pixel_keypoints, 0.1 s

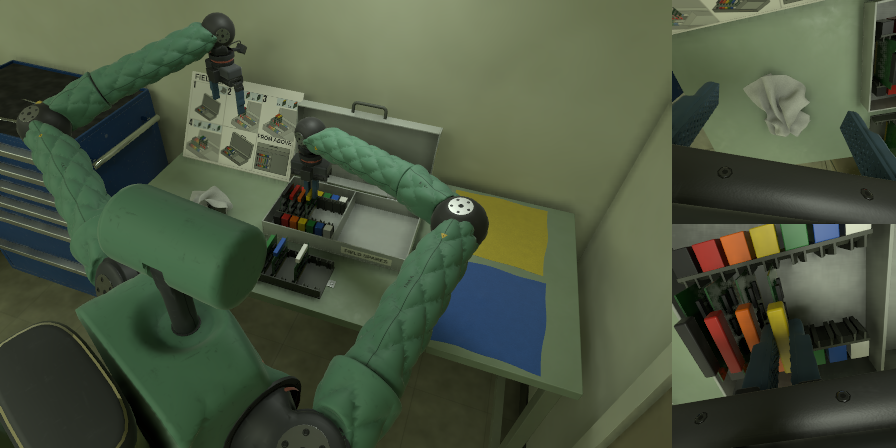R -74 -93 1392, -3 73 68, 94 24 -23, 11. L -319 -361 1365, -3 73 68, 72 49 -49, 110. Base. Camera 1835, 3 -73 -68

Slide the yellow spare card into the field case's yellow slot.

R474406503472454502478455504 L387259500406329500379306500
